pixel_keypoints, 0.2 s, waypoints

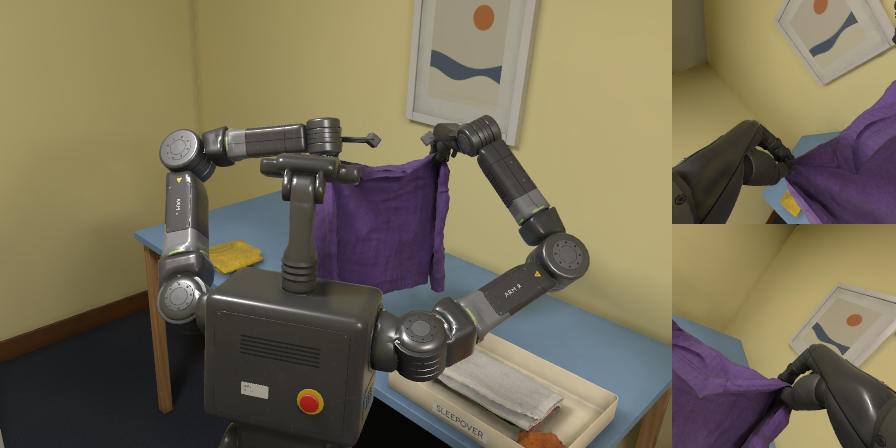R 241 -157 1540, -14 57 81, -15 -82 55, 0, tips 14 43 125, 22 50 126, 8 52 127, -12 47 122, -28 49 109. L -10 -152 1507, -2 56 83, -3 83 -56, 0, tips 17 -42 125, 23 -52 126, 8 -50 126, -13 -47 122, -28 -49 109. Base. Camera 1721, 3 -92 -40

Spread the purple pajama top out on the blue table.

R611350501598406501596397501t505531484i497481491m497487493r500501500l500500500 L495350501494407501494398501t502466483i496518492m496512494r500500500l500500500 B500501500
